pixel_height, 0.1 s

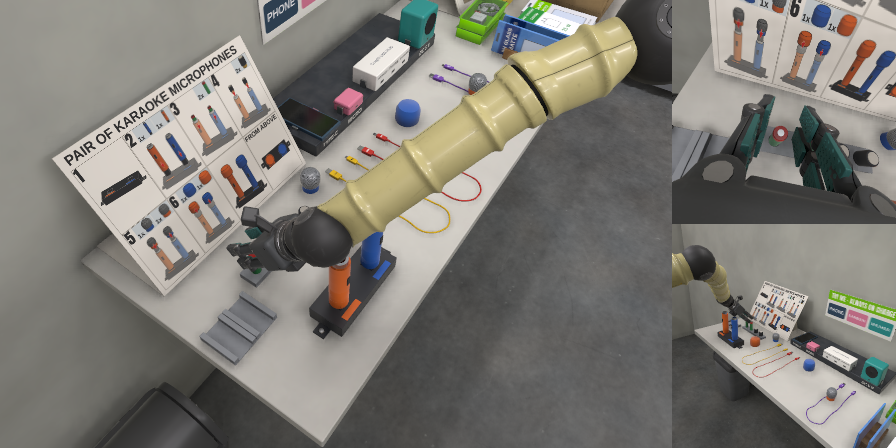R -146 735 525, -57 71 42, 60 1 80, 35. Base. Camera 815, 1 79 62, 100 -1 0

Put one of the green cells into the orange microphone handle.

R249246080500500500465
